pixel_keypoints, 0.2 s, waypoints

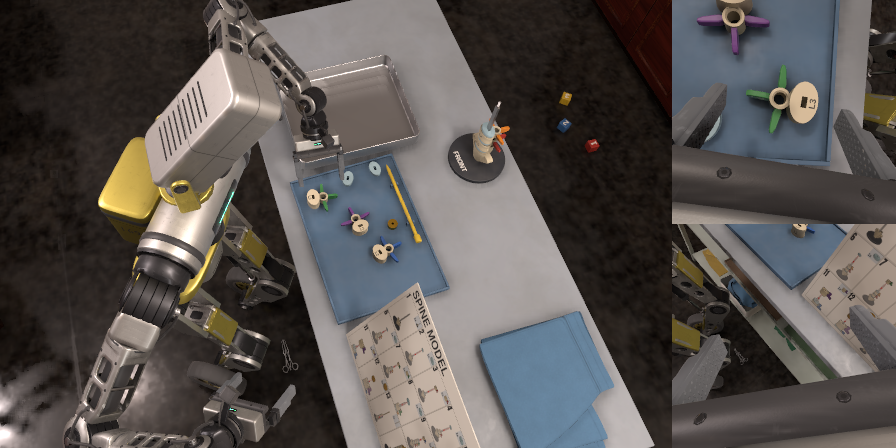R -143 317 1191, 40 -36 84, 92 10 -39, 110. L -38 -119 1588, 11 86 50, -98 18 -10, 96. Base. Camera 1477, 1 -42 -91

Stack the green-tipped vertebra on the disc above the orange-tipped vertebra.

R393798500 L479367500463436500506425500 B500500500
